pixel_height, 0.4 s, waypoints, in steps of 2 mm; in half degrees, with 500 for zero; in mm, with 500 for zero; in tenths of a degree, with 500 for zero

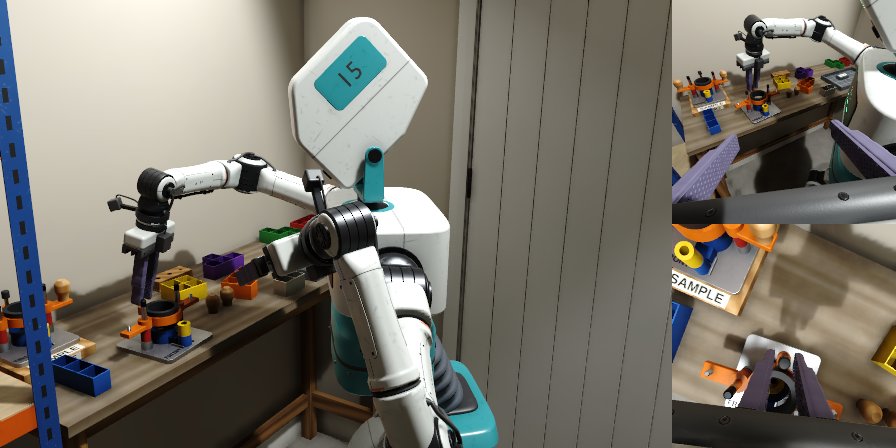R -423 575 1395, -21 98 6, 29 0 96, 26. L -85 367 1029, -38 46 80, 85 -16 50, 128. Base. Camera 1515, 0 28 96, 100 0 0

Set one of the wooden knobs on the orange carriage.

R145272495500500500524 L281262574 B500500500
